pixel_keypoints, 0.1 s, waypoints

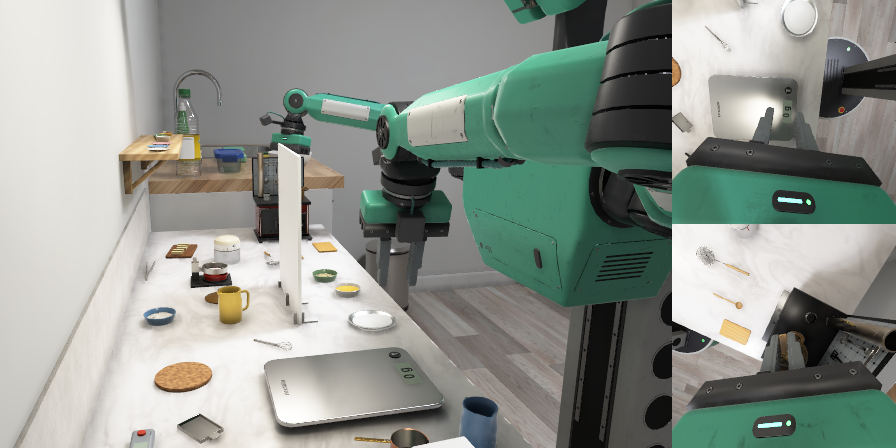R -141 -125 1542, -16 99 5, -76 -16 63, 11. L 85 71 775, -5 88 47, 99 -1 12, 30. Base. Camera 405, 1 -97 -23

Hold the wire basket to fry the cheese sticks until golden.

R455367500451432501445431498 L569458500 B500500500
